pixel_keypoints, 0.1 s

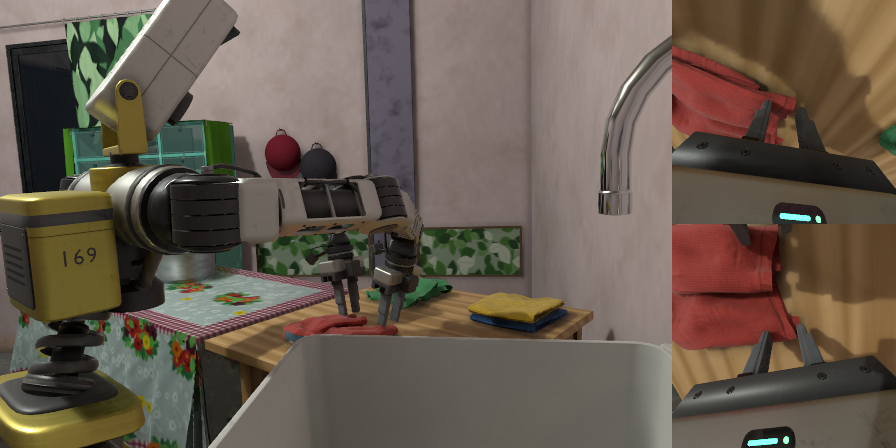R 117 208 1212, -16 96 25, 68 -8 73, 36. L 32 203 1300, 16 99 -6, 68 -7 73, 34. Base. Camera 400, -5 -99 -12

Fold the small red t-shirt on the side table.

R561570501544649501559640501 L505556502521627501505633501 B500500500
